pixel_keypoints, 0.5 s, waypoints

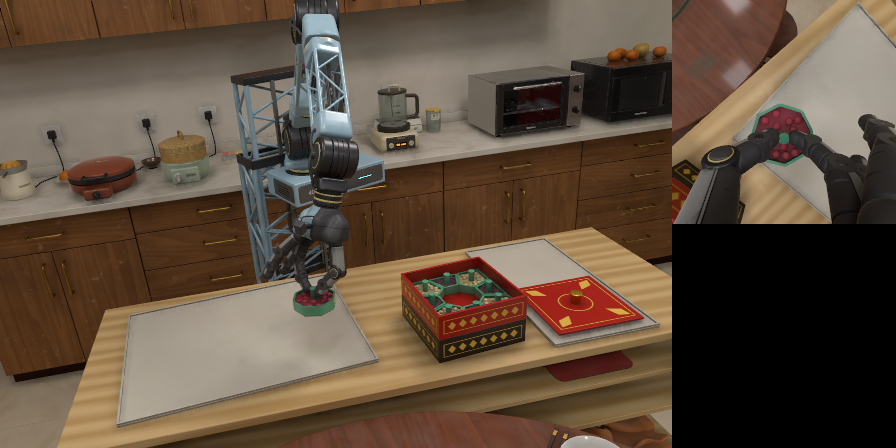R -48 131 1217, -16 97 20, -82 -24 51, 9, tips 0 -18 176, 30 103 172, 0 15 179, -30 105 171. Base. Camera 782, -9 -92 -39

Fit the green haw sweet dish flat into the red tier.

R571485534567565533560563526t500506498i500500500m500490496r500500500 B500500500
